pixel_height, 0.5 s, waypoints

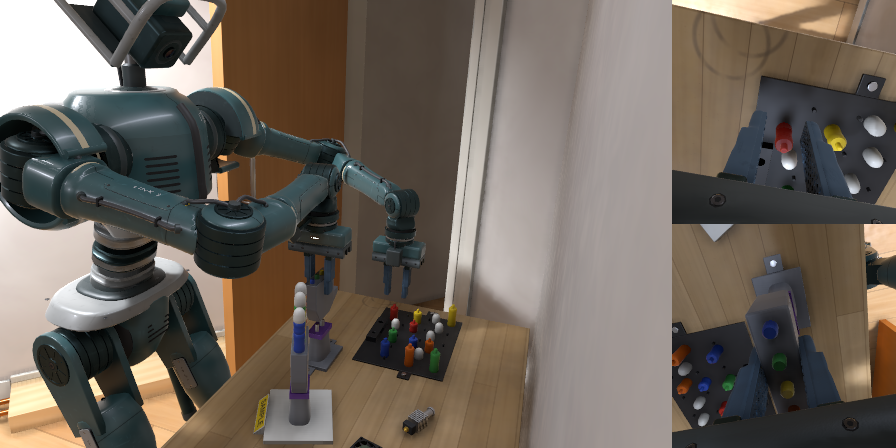R -20 439 922, 1 100 1, -93 0 37, 25. L 153 532 1100, 0 100 -1, 92 0 -40, 30. Base. Camera 596, 1 32 95, 100 -3 0

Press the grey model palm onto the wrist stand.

R309282158500500500476 L395290064 B500500500
